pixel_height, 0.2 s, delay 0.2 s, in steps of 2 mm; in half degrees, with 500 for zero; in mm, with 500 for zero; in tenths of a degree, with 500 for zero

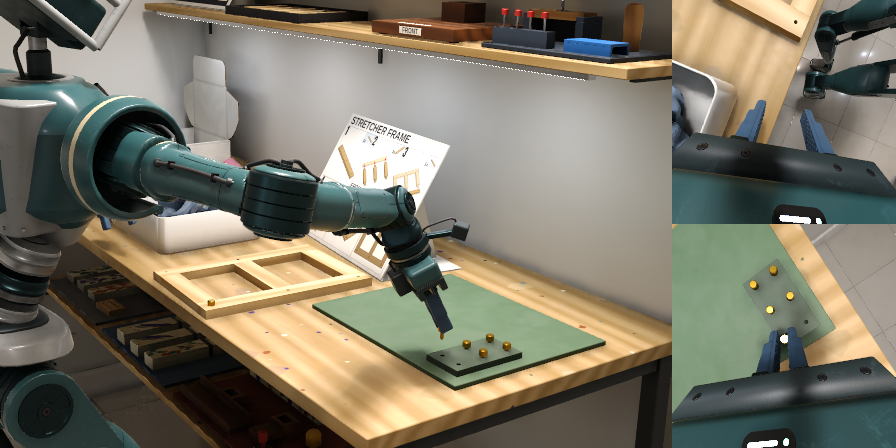R 172 568 1419, 42 90 8, 20 0 -98, 12. L -448 556 1935, 29 91 -30, -73 0 -69, 50. Base. Camera 1445, 0 28 96, 100 -1 0

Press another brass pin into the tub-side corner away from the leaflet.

R398301439500473501488 L118220445 B500500500
